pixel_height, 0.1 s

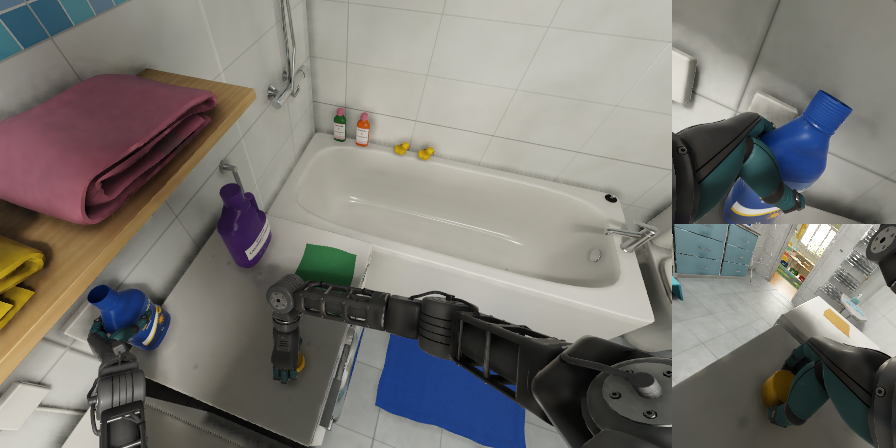R -109 849 177, 1 100 0, -10 0 -99, 47, tips 15 16 124, 21 78 125, 4 77 125, -12 79 122. L -509 725 255, 1 48 88, 100 -1 0, 76, tips 15 -2 125, 21 -95 125, 4 -91 126, -12 -92 122. Base. Camera 872, 0 81 59, 100 0 0

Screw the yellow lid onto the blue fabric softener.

R294360025500500500483t501517497i500492499m500497499r500496500 L127314149500501500499t500496500i500499500m500495500r500505500 B500500500
